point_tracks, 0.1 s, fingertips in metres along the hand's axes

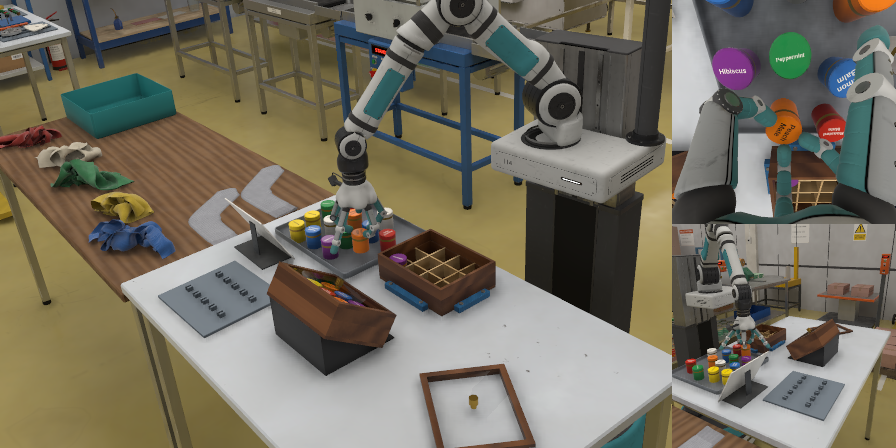R 62 23 1978, 10 87 48, 94 6 -32, 37, tips 0 -27 133, 106 -35 135, 15 21 133, -15 21 132, -106 -35 135. Base. Camera 1044, -10 -87 -48
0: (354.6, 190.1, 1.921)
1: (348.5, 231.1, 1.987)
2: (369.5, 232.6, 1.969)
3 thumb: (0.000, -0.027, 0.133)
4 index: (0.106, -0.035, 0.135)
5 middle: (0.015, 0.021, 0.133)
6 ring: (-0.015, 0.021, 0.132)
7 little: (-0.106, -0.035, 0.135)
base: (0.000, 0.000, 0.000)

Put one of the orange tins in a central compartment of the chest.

0: (356.7, 177.3, 1.896)
1: (353.4, 219.2, 1.961)
2: (368.7, 220.7, 1.945)
3 thumb: (0.000, -0.024, 0.132)
4 index: (0.103, -0.034, 0.137)
5 middle: (0.013, 0.019, 0.132)
6 ring: (-0.014, 0.020, 0.132)
7 little: (-0.105, -0.034, 0.135)
